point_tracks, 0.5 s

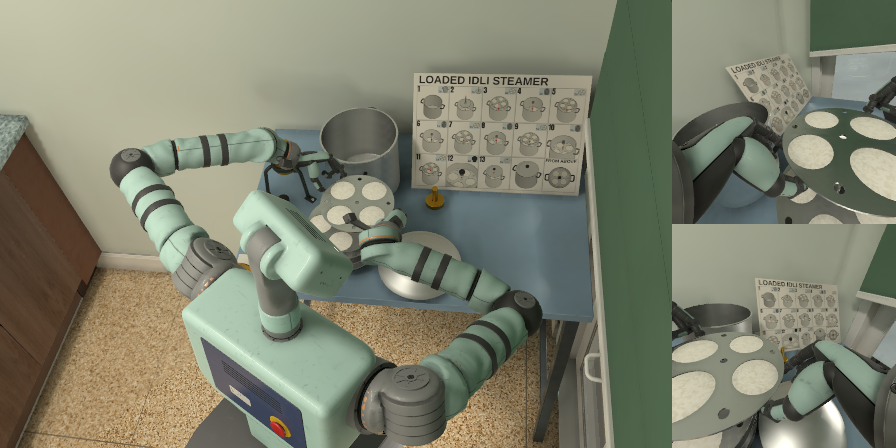R 103 1 1561, -28 13 95, 77 -56 30, 28, tips 13 11 104, 13 68 105, 5 37 62. L -3 -91 1650, 50 81 30, -75 58 -32, 28, tips 12 -11 104, 13 -68 105, 5 -36 62. Base. Camera 1412, -12 -61 -78
0: (401.1, 216.2, 1.447)
1: (372.9, 229.6, 1.554)
2: (389.2, 217.4, 1.568)
3: (0.013, 0.011, 0.104)
4: (0.013, 0.068, 0.105)
5: (0.005, 0.037, 0.062)
10: (307.5, 141.2, 1.614)
11: (326.0, 190.1, 1.642)
12: (341.4, 178.6, 1.658)
13: (0.012, -0.011, 0.104)
14: (0.013, -0.068, 0.105)
15: (0.005, -0.036, 0.062)
base: (0.000, 0.000, 0.000)

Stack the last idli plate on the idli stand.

0: (401.2, 216.4, 1.446)
1: (373.0, 229.7, 1.553)
2: (389.1, 217.6, 1.567)
3: (0.013, 0.011, 0.105)
4: (0.013, 0.067, 0.106)
5: (0.005, 0.037, 0.063)
10: (307.6, 141.3, 1.613)
11: (326.2, 190.2, 1.641)
12: (341.4, 178.8, 1.656)
13: (0.013, -0.012, 0.104)
14: (0.013, -0.067, 0.105)
base: (-0.004, -0.003, 0.059)
